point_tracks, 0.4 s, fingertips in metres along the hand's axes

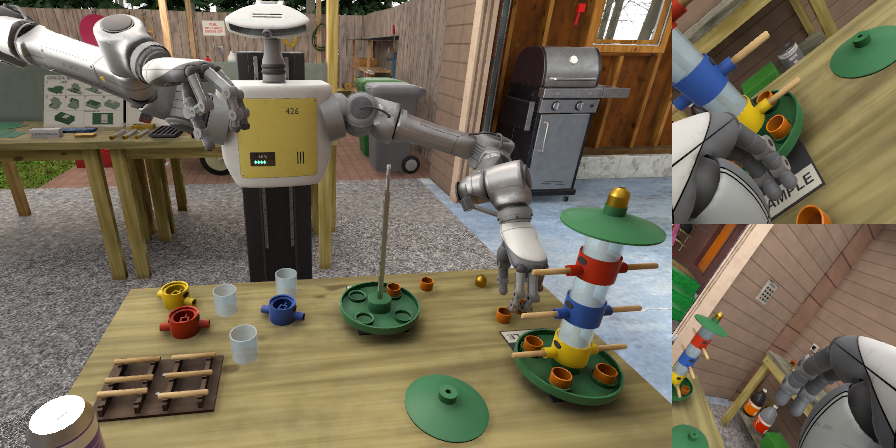R -176 -144 631, 41 91 10, 73 -26 -63, 60, tips 12 13 134, 26 89 136, 7 89 135, -11 43 72. L 346 145 804, -1 91 41, -12 -40 91, 42, tips 14 -22 134, 26 -80 136, 7 -79 136, -11 -43 71. Base. Camera 513, 1 -91 -41
0: (187.9, 57.9, 0.618)
1: (208.7, 140.7, 0.656)
2: (237.2, 119.9, 0.605)
3 thumb: (0.012, 0.013, 0.134)
4 index: (0.026, 0.089, 0.136)
5 middle: (0.007, 0.089, 0.135)
6 ring: (-0.011, 0.043, 0.072)
10: (520.9, 241.8, 0.756)
11: (501.2, 287.3, 0.832)
12: (517.2, 304.9, 0.777)
13 thumb: (0.014, -0.022, 0.134)
14 index: (0.026, -0.080, 0.136)
15 middle: (0.007, -0.079, 0.136)
16 ring: (-0.011, -0.043, 0.071)
base: (0.000, 0.000, 0.000)

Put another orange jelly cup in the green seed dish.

0: (188.1, 58.0, 0.618)
1: (208.8, 140.8, 0.656)
2: (237.4, 120.0, 0.605)
3 thumb: (0.013, 0.013, 0.134)
5 middle: (0.007, 0.090, 0.135)
10: (516.1, 255.8, 0.767)
11: (498.0, 300.6, 0.840)
12: (511.2, 316.1, 0.792)
13 thumb: (0.015, -0.027, 0.134)
14 index: (0.026, -0.074, 0.136)
15 middle: (0.007, -0.073, 0.136)
